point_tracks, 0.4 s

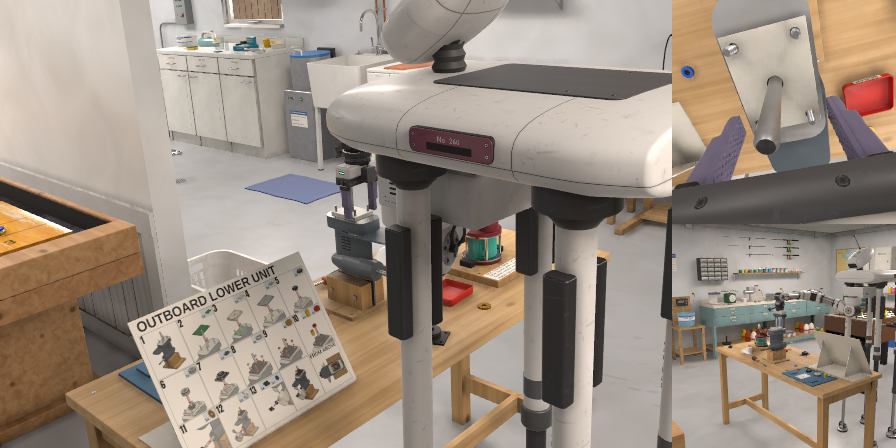R 61 -36 1872, 7 94 33, 71 -28 64, 75. Base. Camera 858, -7 -94 -33
0: (356.7, 161.2, 1.833)
1: (346.0, 213.5, 1.842)
2: (372.9, 203.2, 1.903)
base: (0.000, 0.000, 0.000)

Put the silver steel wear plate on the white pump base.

0: (347.3, 131.4, 1.799)
1: (335.5, 185.2, 1.806)
2: (365.1, 175.0, 1.872)
